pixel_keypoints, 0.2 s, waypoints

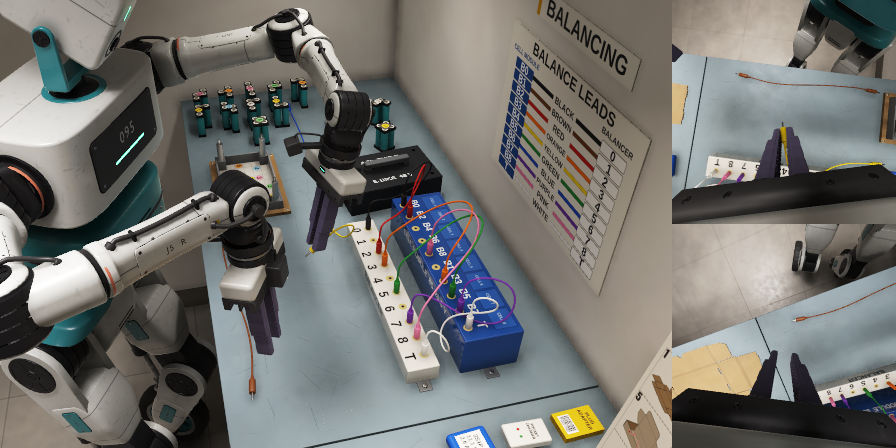R -102 172 1045, 8 79 61, 25 -61 76, 24. L -34 30 1244, -21 81 54, -49 -57 66, 10. Base. Camera 982, 0 -78 -63

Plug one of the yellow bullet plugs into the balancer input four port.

R420579501427683501437651501 L486451480496521492499533496 B499500500
